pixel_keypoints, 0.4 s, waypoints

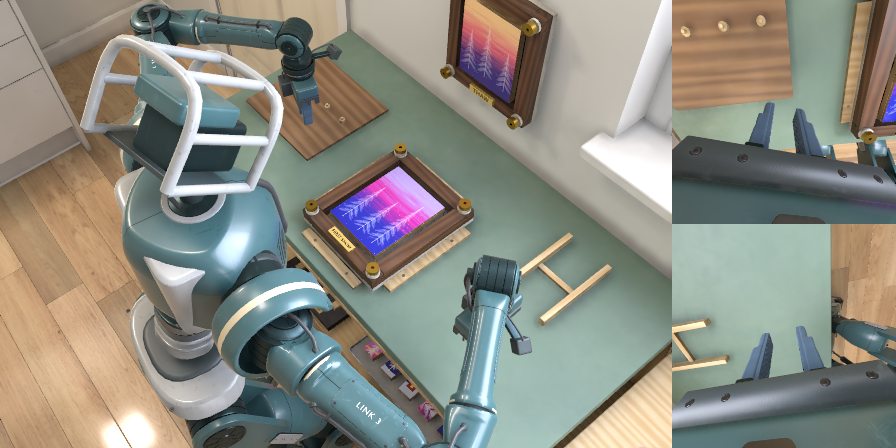R 252 201 1244, 7 58 81, -77 55 -33, 32. L -67 -243 1591, 7 60 80, 30 75 -59, 26. Base. Camera 1261, -7 -59 -81

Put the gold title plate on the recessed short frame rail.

R651622500 L462266503472338504465318503 B500500500
